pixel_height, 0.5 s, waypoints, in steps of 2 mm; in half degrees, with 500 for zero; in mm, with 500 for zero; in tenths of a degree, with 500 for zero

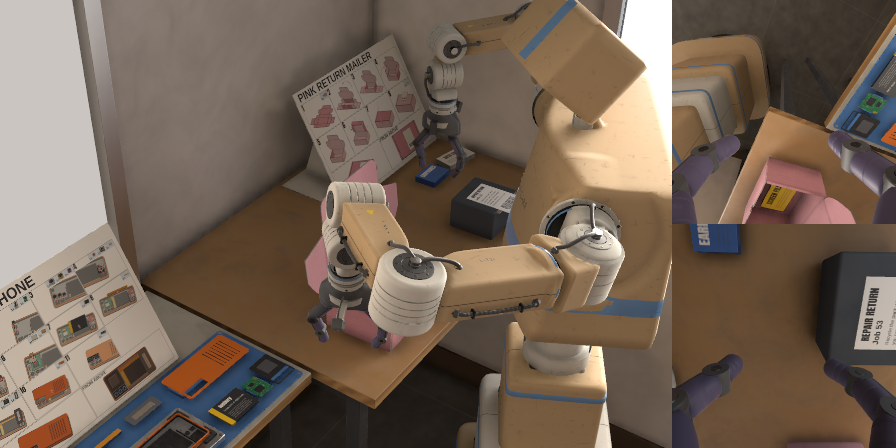R 234 1205 1972, 0 100 -2, 82 -1 -58, 65, tips 0 -42 147, 0 40 146. L 21 1115 1275, 3 98 17, -99 0 17, 72, tips 0 44 146, 0 -44 146. Base. Camera 2135, 0 57 82, 100 0 0

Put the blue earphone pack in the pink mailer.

R433140458502501500501i500501500 L349337510500500500499t500500500i500500500 B500500500
